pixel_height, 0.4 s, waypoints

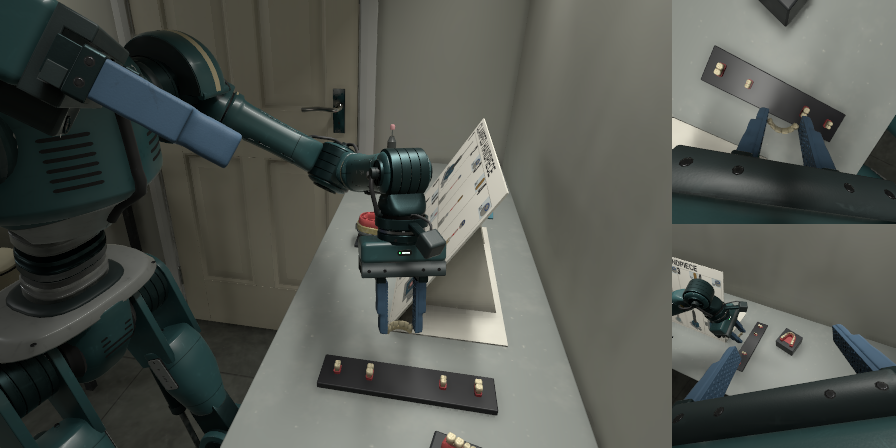R -85 84 296, 82 56 13, 29 -21 -93, 110. L 86 405 492, 1 96 -27, -100 0 -5, 37. Base. Camera 504, 0 45 89, 100 1 0

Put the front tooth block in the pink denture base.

R210135420 L381267113506449500464 B500500500
